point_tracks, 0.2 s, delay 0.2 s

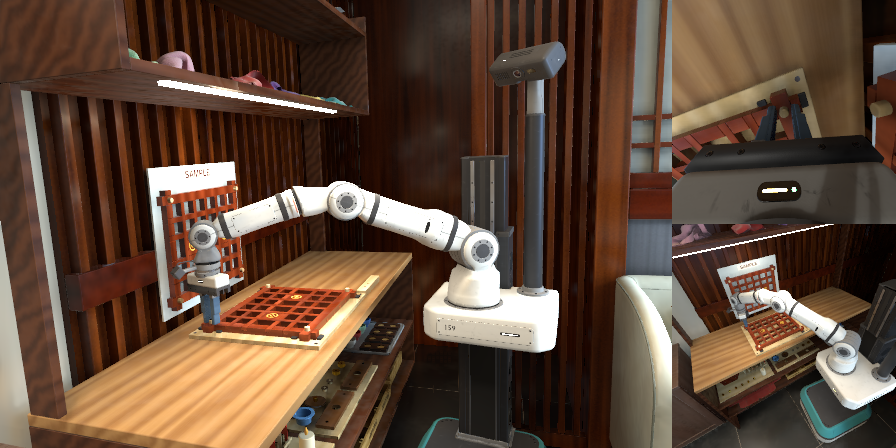R -326 248 1275, 5 99 16, -83 -5 56, 21. Base. Camera 455, -5 -99 -15
0: (206.5, 273.1, 1.257)
1: (216.1, 318.7, 1.264)
2: (205.3, 316.3, 1.287)
base: (0.000, 0.000, 0.000)

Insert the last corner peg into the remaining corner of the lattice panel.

0: (206.0, 268.9, 1.255)
1: (221.2, 315.8, 1.251)
2: (199.6, 311.1, 1.296)
